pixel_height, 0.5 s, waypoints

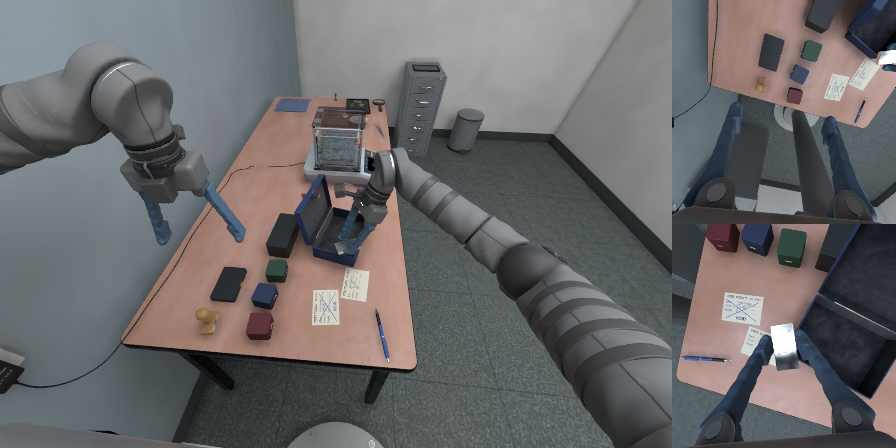R 32 567 475, -38 91 -14, -32 1 95, 35. L -249 361 324, 0 100 0, 100 0 5, 124. Camera 688, 0 72 70, 100 0 0

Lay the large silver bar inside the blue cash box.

R340221112501572500492 L201234327500500500500
